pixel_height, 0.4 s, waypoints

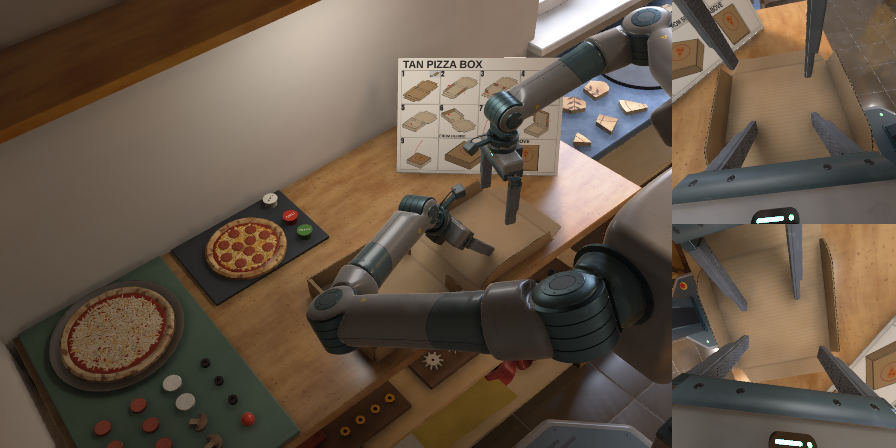R 287 1206 1238, 1 100 -3, -27 3 96, 128. L 219 1260 1172, 53 76 38, 59 0 -81, 100. Base. Camera 1279, -6 71 70, 100 9 0

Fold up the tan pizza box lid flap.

R502198073500540500500 L472241004499500501501 B500500500
